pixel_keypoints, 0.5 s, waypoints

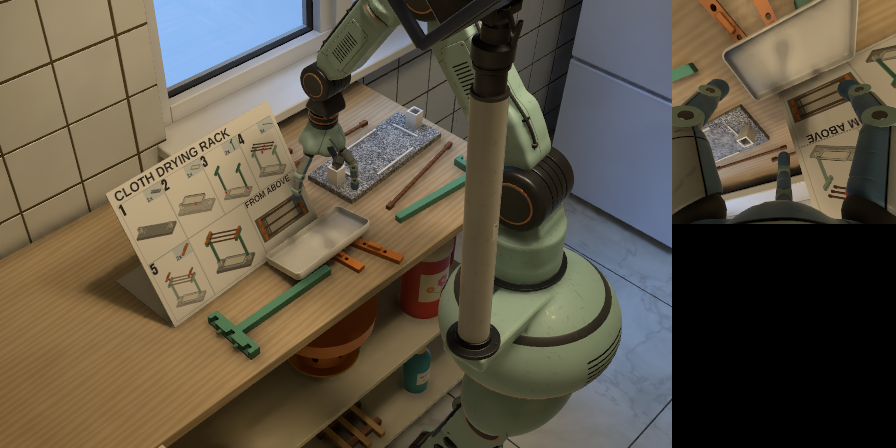R -34 -94 1795, -6 74 67, -99 -14 7, 130, tips 0 -74 147, 63 36 147, -63 36 147. Base. Camera 1289, 0 -74 -67

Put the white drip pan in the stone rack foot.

R468398512505486484447452529t500483495i515509495m485509495 B500500500
